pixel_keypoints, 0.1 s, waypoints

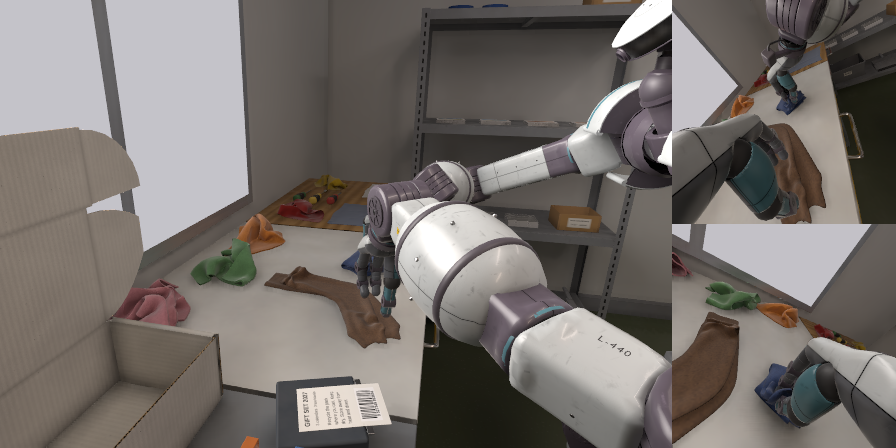R 106 88 1099, -9 92 37, -68 -33 66, 0, tips 21 48 152, 31 67 155, 5 68 154. L 85 144 839, -1 94 34, 28 33 -90, 55, tips 21 -20 153, 30 -95 155, 6 -96 154. Base. Camera 1273, 1 -95 -31

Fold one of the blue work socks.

R547487500544554499539550499t501501500i499501499m501502500 L545523501550622496534593503t500500500i500500500m500501500 B500500500
